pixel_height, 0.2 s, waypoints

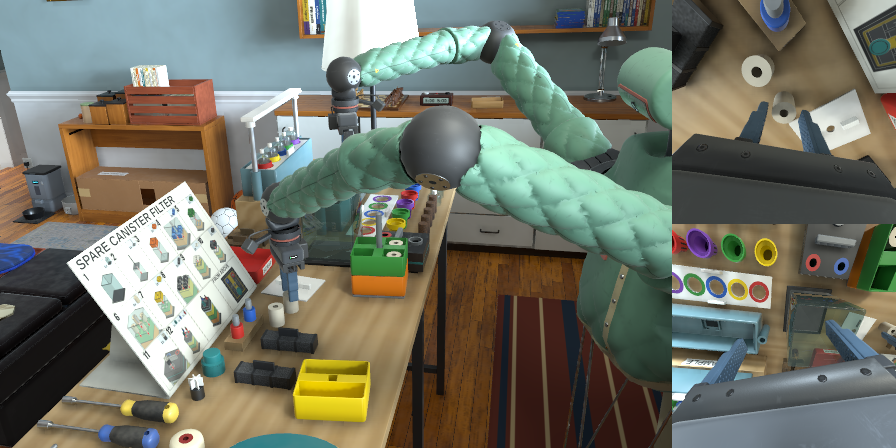R 6 470 1546, 0 100 0, 7 0 -100, 110. L -138 668 1209, 0 100 0, -34 0 94, 44. Base. Camera 717, -2 39 92, 100 5 0

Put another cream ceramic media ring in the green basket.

R347156247500500500500 L289289050500500500484
